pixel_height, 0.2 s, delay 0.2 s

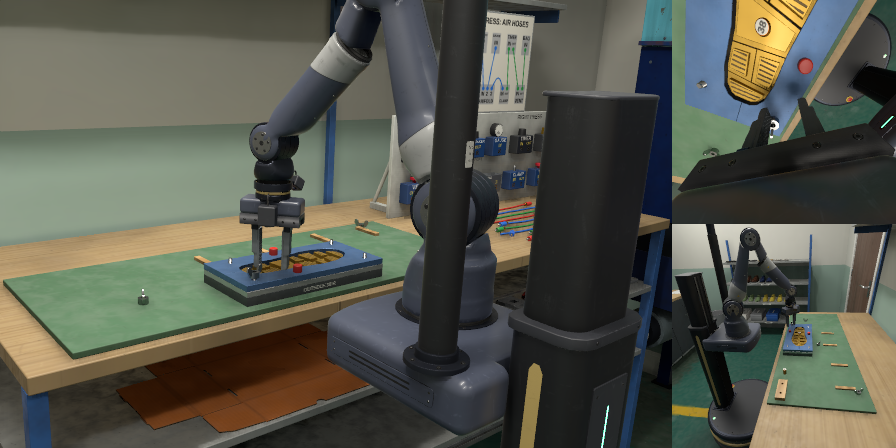R -104 375 1201, 0 100 0, 99 0 -17, 41. Base. Camera 457, 1 24 97, 100 -4 0

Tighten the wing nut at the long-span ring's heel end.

R271268081500479500499 B500500500
